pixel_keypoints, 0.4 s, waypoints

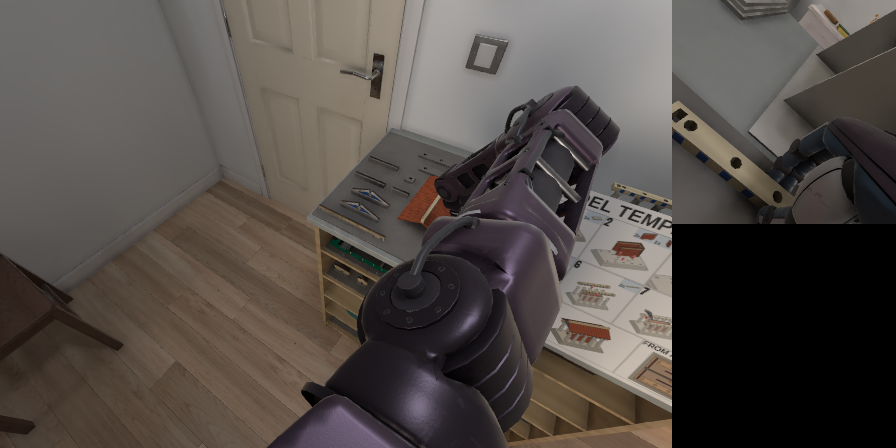R 338 58 725, 1 64 77, 84 41 -35, 17, tips 12 23 105, 20 52 106, 6 52 106, -8 34 55, -18 33 50. Base. Head -56 50. Camera 615, 0 -64 -77

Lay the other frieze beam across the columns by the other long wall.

R654482495631528492639533499t500504499i500499499m500500500r500500498l500500498 B500500500 E501500
